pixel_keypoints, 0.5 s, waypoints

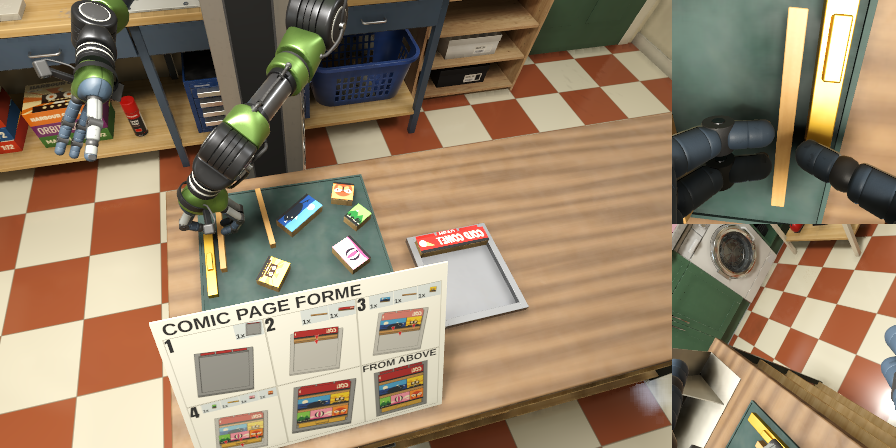R -442 -127 713, -22 98 1, -70 -16 69, 126, tips 0 -75 146, 12 74 147, -12 74 147. L -249 14 879, 1 55 84, -97 19 -11, 13, tips 0 16 129, 12 -14 131, -12 -14 131. Base. Camera 794, 4 -56 -83

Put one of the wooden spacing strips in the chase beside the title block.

R259287500 L371471527377522524394516524t500500500i500500500m500500500 B500500500
